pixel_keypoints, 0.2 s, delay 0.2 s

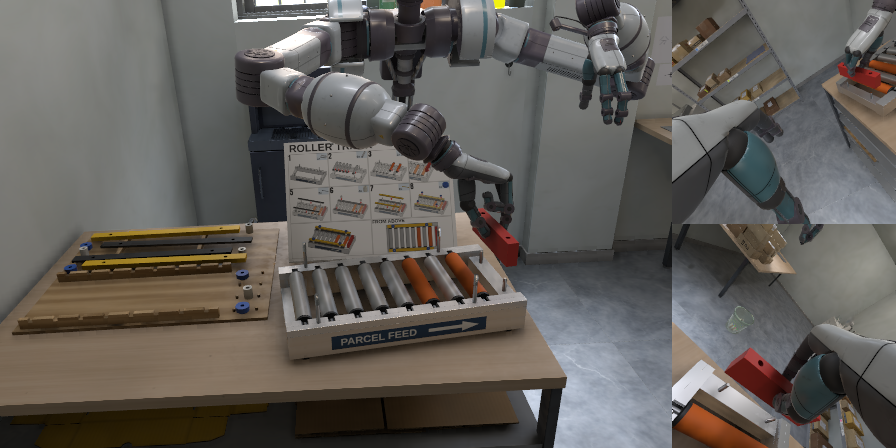R 318 5 1130, 23 96 18, 97 -24 6, 5, tips 22 41 153, 23 78 154, 9 55 79. L 618 -270 1318, 5 91 42, -4 -42 91, 119, tips 21 14 152, 30 -130 154, 6 -130 154. Base. Camera 1512, -5 -91 -42

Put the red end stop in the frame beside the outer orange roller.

R643440512650526511659522511t502514496i502488497m500500500 L765250500745319500772339500t500500500i500500500m500500500
